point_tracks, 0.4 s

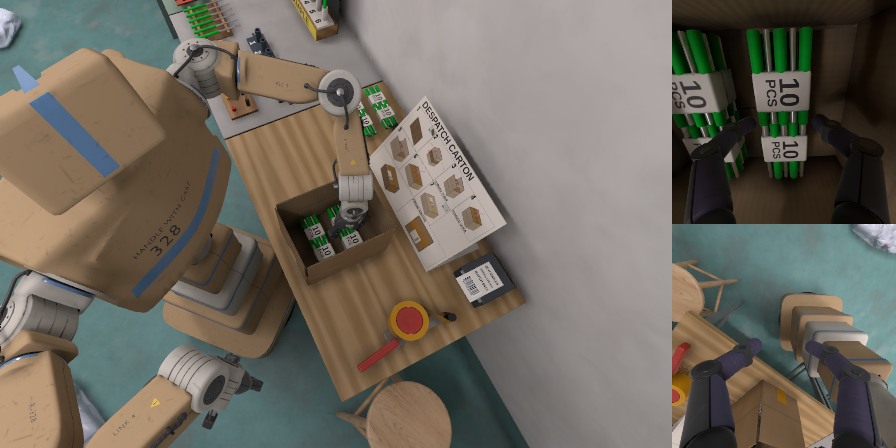R -218 325 826, -12 32 94, -93 -37 0, 49, tips 0 -33 146, 0 32 147. L 35 20 1153, -4 35 94, 90 -40 19, 63, tips 0 40 146, 0 -40 146. Base. Camera 1133, 4 -35 -94
0: (226.3, 376.5, 0.713)
1: (249.1, 379.2, 0.825)
2: (219.5, 367.2, 0.826)
3: (0.000, -0.033, 0.146)
4: (0.000, 0.032, 0.147)
10: (349.5, 214.9, 1.040)
11: (358.8, 224.0, 1.161)
12: (334.2, 235.1, 1.145)
13: (0.000, 0.040, 0.146)
14: (0.000, -0.040, 0.146)
base: (0.000, 0.000, 0.000)

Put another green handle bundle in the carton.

0: (226.4, 376.4, 0.713)
1: (249.0, 379.1, 0.825)
2: (219.6, 367.2, 0.826)
3: (0.000, -0.032, 0.146)
10: (350.7, 208.1, 0.995)
11: (360.3, 218.3, 1.115)
12: (334.5, 229.9, 1.100)
13: (0.000, 0.041, 0.146)
14: (0.000, -0.041, 0.146)
